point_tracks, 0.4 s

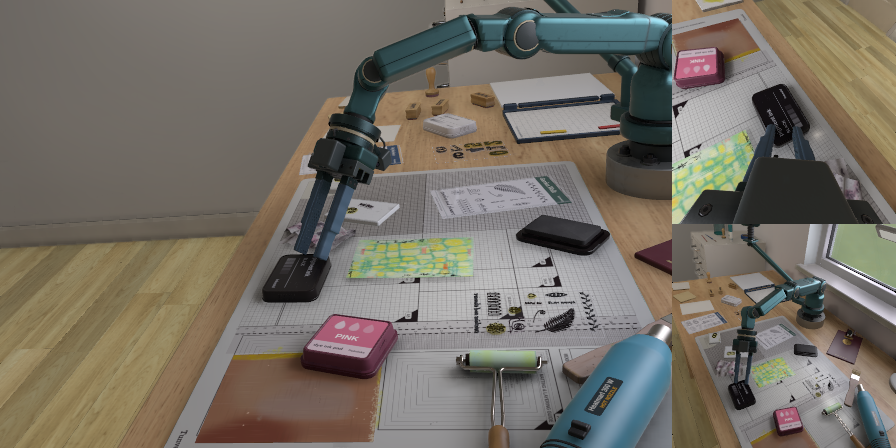R -30 30 882, -33 94 -9, -73 -19 66, 25. Camera 412, -12 -91 -40
0: (342.5, 159.2, 0.893)
1: (324.3, 249.8, 0.867)
2: (299.4, 242.3, 0.897)

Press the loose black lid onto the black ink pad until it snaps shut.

0: (355.1, 169.2, 0.854)
1: (324.8, 262.6, 0.849)
2: (309.3, 250.2, 0.887)
